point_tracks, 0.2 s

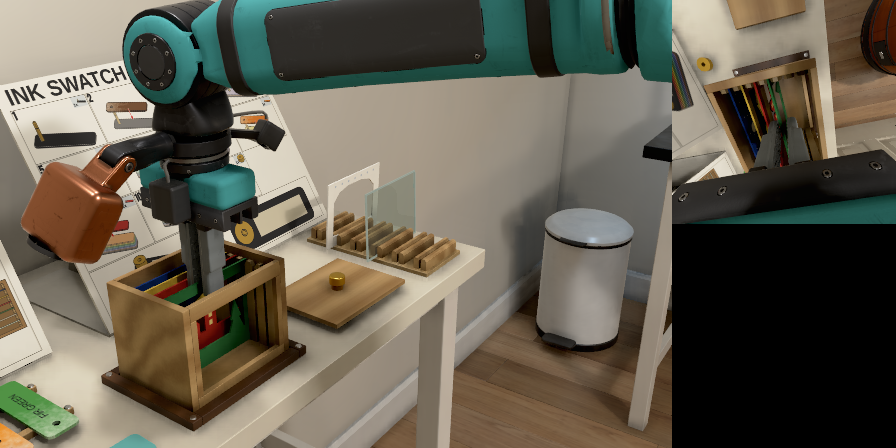R -129 55 766, 1 92 39, 80 23 -55, 10. Camera 1247, -1 -92 -38
0: (194.1, 163.7, 0.719)
1: (193.7, 274.8, 0.774)
2: (215.4, 282.9, 0.758)

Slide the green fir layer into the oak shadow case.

0: (193.0, 159.0, 0.717)
1: (192.3, 270.5, 0.773)
2: (214.7, 278.9, 0.755)
